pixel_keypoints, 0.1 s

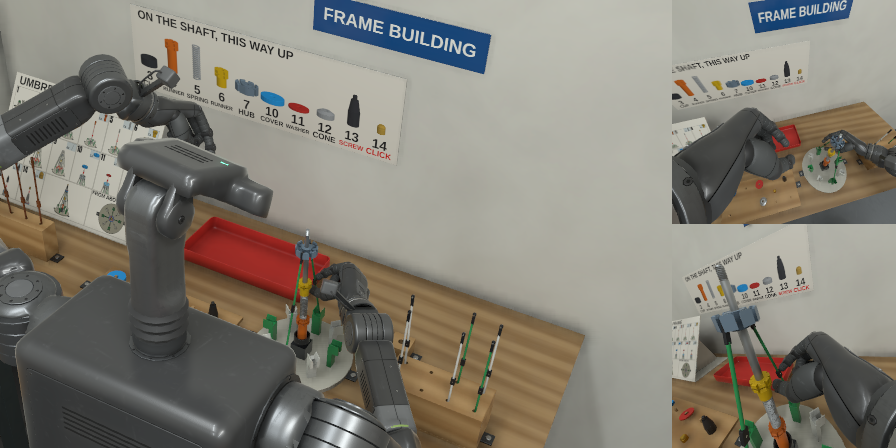R -35 112 1673, -67 7 74, 47 -74 49, 6, tips 15 32 125, 15 61 126, 6 43 72, -10 39 62, -21 39 56. L -222 -113 1489, 42 83 38, -36 54 -76, 5, tips 15 -32 124, 16 -61 126, 6 -43 74, -10 -40 66, -21 -39 59. Base. Camera 1247, 6 -80 -59

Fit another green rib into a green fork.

R524584500479591501483580499t500500500i500500499m500500502r500500503l500499501 L335308500365406499374394501t500500500i500499500m500500500r500500500l500500500 B500500500
